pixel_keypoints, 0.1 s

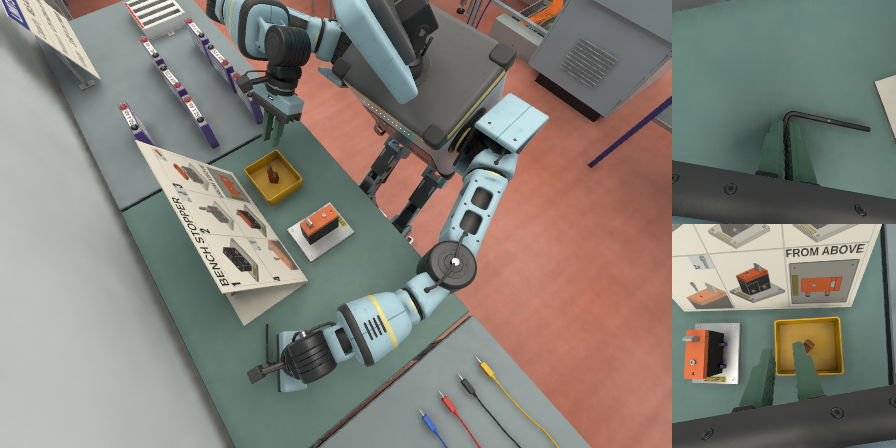R -158 -207 755, -30 69 66, -74 -60 30, 20. L -138 324 725, -46 42 78, -11 -90 42, 4. Base. Camera 810, -1 -42 -91

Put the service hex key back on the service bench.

R443299500 L458700506440701503440713507 B500500500
